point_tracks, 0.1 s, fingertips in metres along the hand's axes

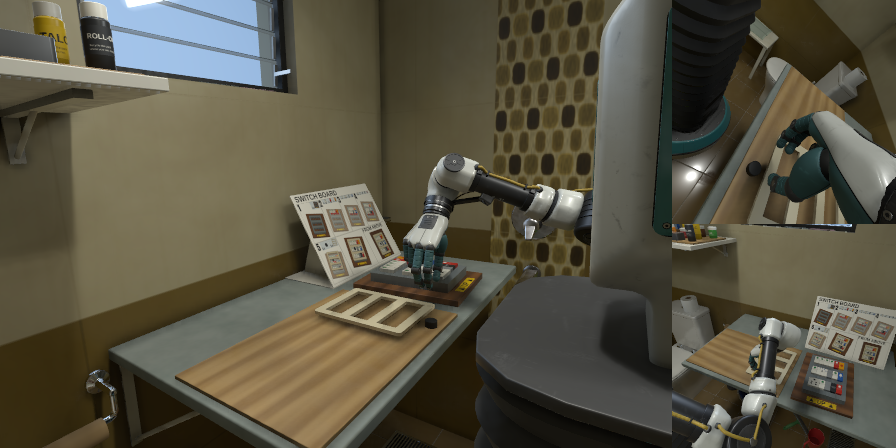R 204 118 849, 4 98 19, -62 17 -76, 35, tips 15 22 125, 23 72 125, 6 72 125, -10 40 66, -22 39 59. Base. Camera 393, -4 -98 -18
0: (430.3, 223.0, 0.827)
1: (435.6, 274.5, 0.871)
2: (424.3, 281.6, 0.828)
3 thumb: (0.015, 0.022, 0.125)
4 index: (0.023, 0.072, 0.125)
5 middle: (0.006, 0.072, 0.125)
6 ring: (-0.010, 0.040, 0.066)
7 little: (-0.022, 0.039, 0.059)
base: (0.000, 0.000, 0.000)

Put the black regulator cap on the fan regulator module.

0: (430.6, 223.3, 0.824)
1: (435.5, 275.1, 0.867)
2: (424.7, 282.3, 0.824)
3 thumb: (0.015, 0.022, 0.124)
5 middle: (0.006, 0.071, 0.125)
7 little: (-0.022, 0.039, 0.058)
